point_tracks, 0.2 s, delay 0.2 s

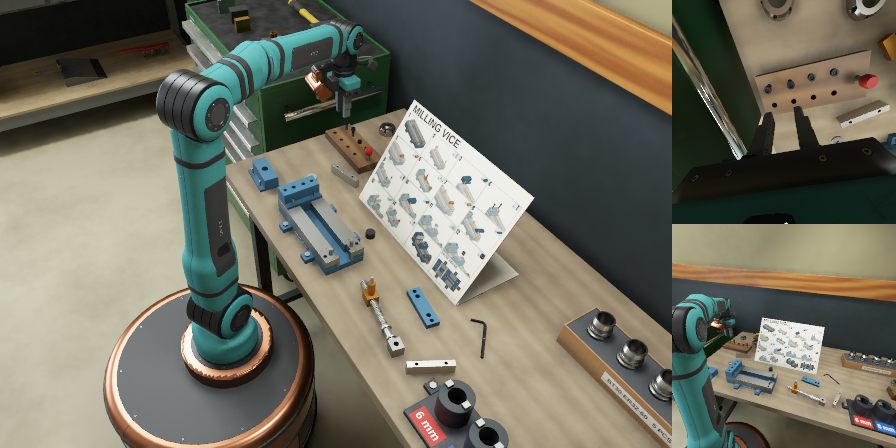R 21 -333 1642, 0 72 69, 49 61 -63, 28. Camera 1842, 1 -72 -70
0: (342.8, 71.5, 1.559)
1: (338.2, 105.0, 1.657)
2: (346.4, 112.8, 1.627)

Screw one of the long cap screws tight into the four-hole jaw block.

0: (347.1, 73.7, 1.601)
1: (342.2, 106.1, 1.700)
2: (350.2, 113.8, 1.670)
